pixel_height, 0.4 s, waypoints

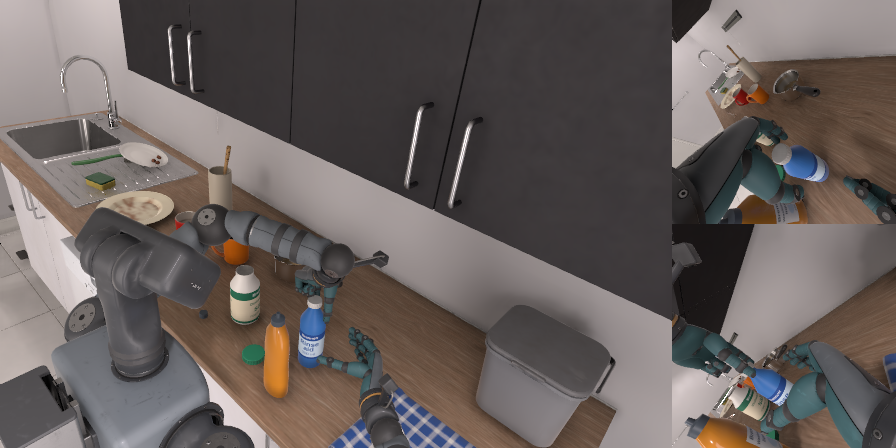R 74 731 728, -78 2 62, 62 0 78, 94, tips 15 -8 124, 21 101 125, 4 101 125, -12 101 121, -28 100 105. L 26 684 805, 0 100 0, 35 0 -94, 74, tips 15 -3 124, 24 -90 126, 6 -93 125, -10 -40 64, -22 -40 58. Camera 872, 5 51 86, 100 -9 0

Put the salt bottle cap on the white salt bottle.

R338345141500500501501t500500500i500500500m500500500r500500500l500502500 L319298203500500500499t500500500i500500500m500502500r500500502l500500501
